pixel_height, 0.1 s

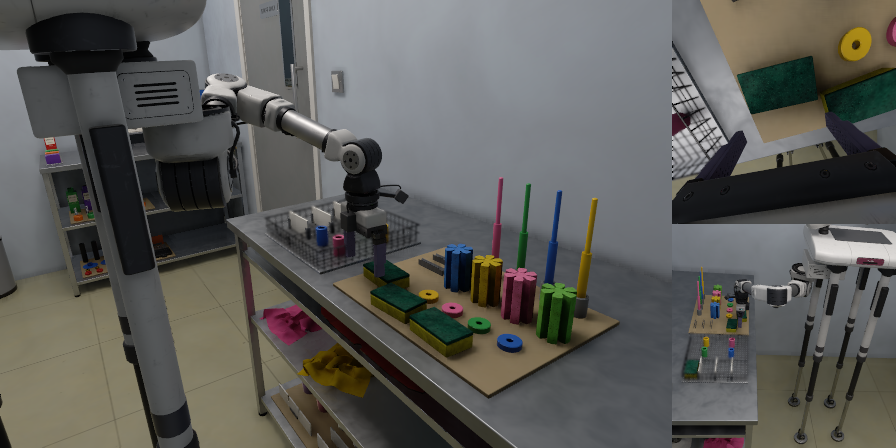R 41 401 890, 0 100 0, 46 0 -89, 110. Base. Camera 471, -2 33 94, 100 5 0

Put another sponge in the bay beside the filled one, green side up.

R374257070500500500501
